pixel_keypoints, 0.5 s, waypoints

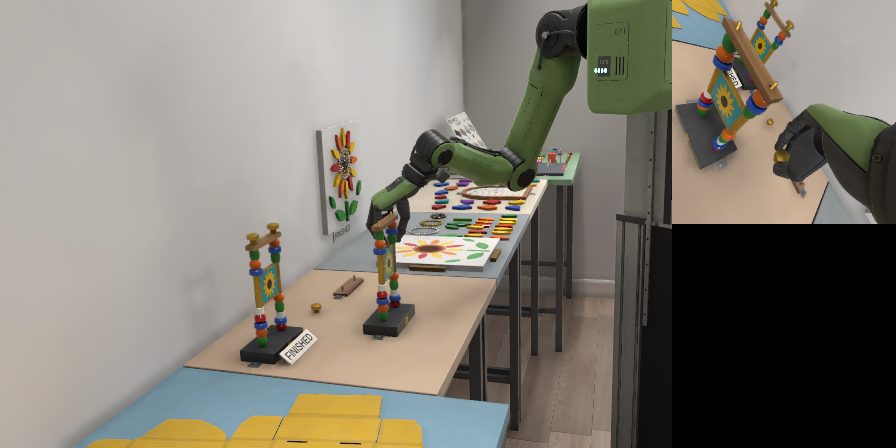R 121 30 1602, 3 93 38, -99 8 -11, 16, tips 14 30 125, 25 60 126, 6 62 125, -10 41 57. Base. Camera 554, -6 -97 -22

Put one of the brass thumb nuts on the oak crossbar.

R549374453553455454543456454t503515496i498490497m500494497r500501499
